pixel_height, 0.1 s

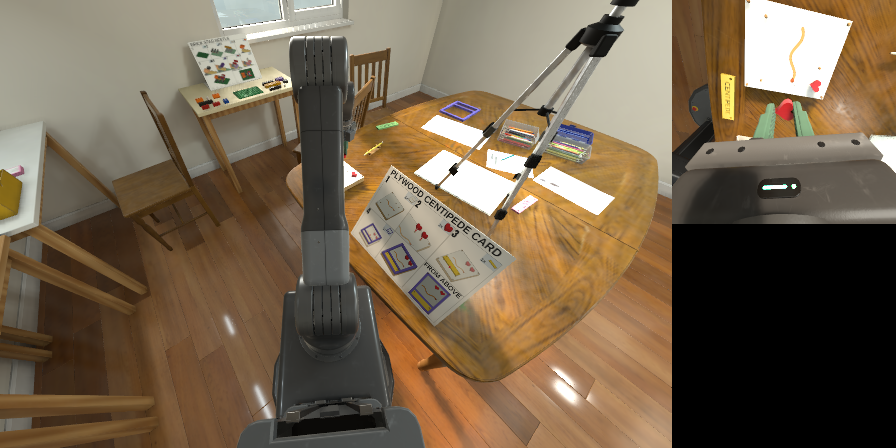R 24 542 783, 0 100 0, 61 0 79, 25. Base. Camera 725, 0 79 62, 100 0 0

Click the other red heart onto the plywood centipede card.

R344157138501514500475 B500500500
